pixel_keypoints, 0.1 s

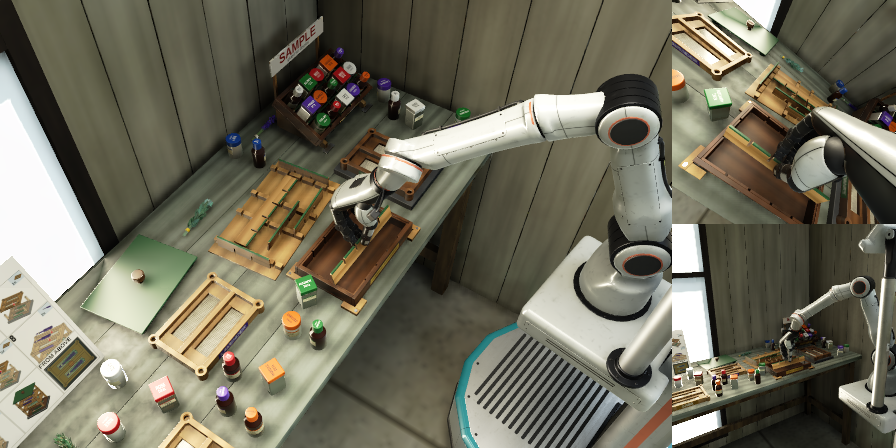R 56 32 1526, 18 70 69, -84 -26 48, 0, tips 20 56 176, 32 76 177, 7 74 177, -14 61 79, -31 60 72. Base. Camera 1288, -1 -62 -78

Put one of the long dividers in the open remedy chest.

R515464501527521501519517501t503530487i497486494m500484491r500500500l501500500 B500500500
